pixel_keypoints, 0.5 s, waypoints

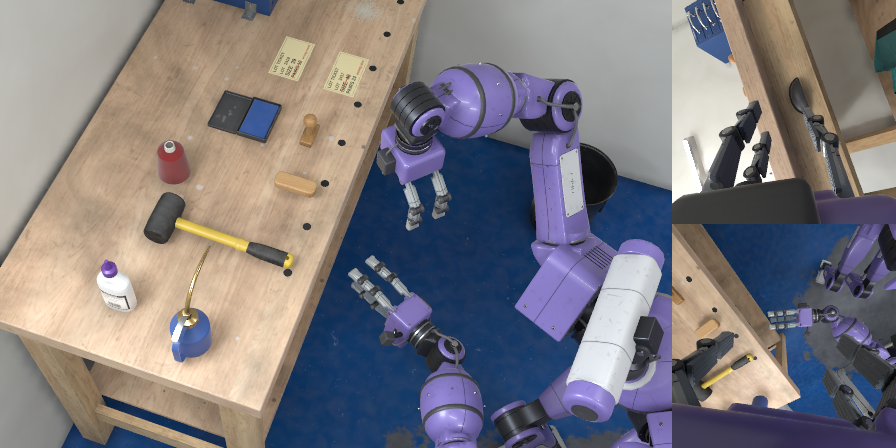R 130 -60 1632, 0 50 86, 44 78 -45, 128. L 60 123 1952, -69 -64 34, -17 60 79, 58. Camera 1805, 4 -52 -85

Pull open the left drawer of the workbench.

R574395500549404501589499499 L540602530497569528499545526
